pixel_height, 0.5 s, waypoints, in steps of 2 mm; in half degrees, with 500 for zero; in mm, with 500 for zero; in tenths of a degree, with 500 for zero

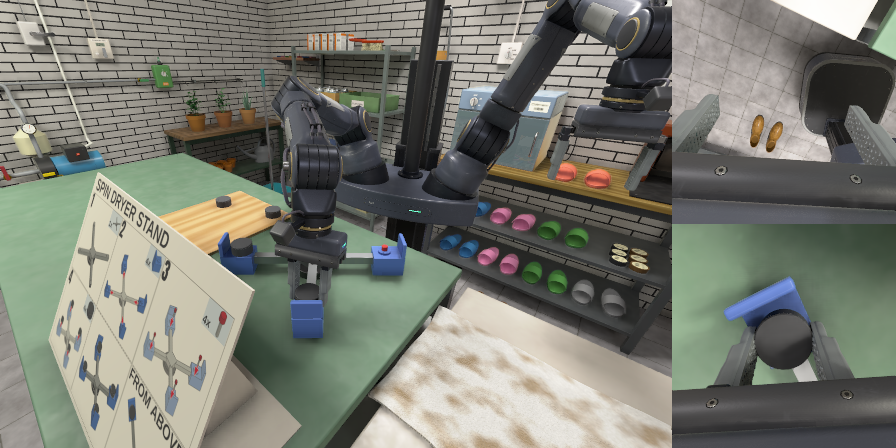R -41 365 404, -5 98 -17, -94 1 34, 44. L 474 182 527, 0 100 0, -92 0 39, 110. Base. Camera 1250, 1 48 88, 100 -2 0

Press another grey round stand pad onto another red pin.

R308295440501500500512 L590177534 B500500500
